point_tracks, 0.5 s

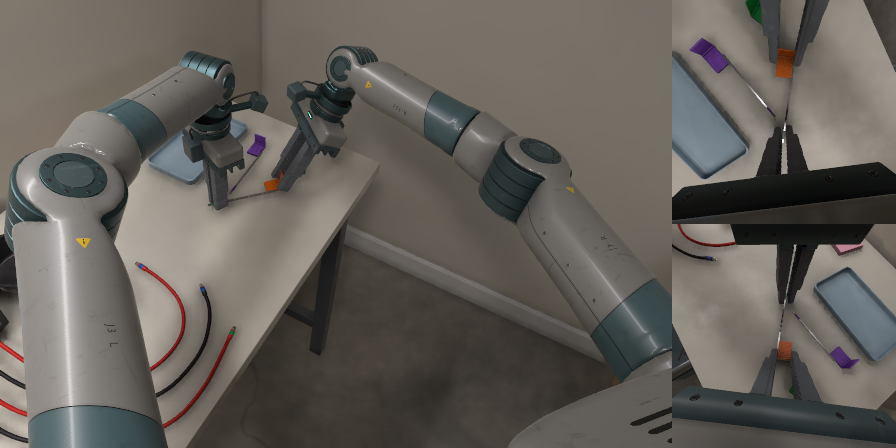R -104 -87 1031, -51 66 55, -37 -74 56, 24. L -218 -46 988, -9 65 75, 60 64 -48, 8. Camera 757, 10 -64 -76
0: (311.4, 130.5, 0.965)
1: (284.7, 185.7, 1.018)
2: (277.6, 169.9, 1.043)
10: (212.0, 149.0, 0.898)
11: (221.0, 202.9, 0.981)
12: (213.3, 193.5, 0.995)

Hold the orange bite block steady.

0: (310.7, 131.0, 0.966)
1: (282.5, 182.5, 1.025)
2: (279.1, 175.4, 1.036)
10: (211.9, 151.2, 0.893)
11: (218.0, 203.8, 0.978)
12: (215.5, 196.1, 0.990)
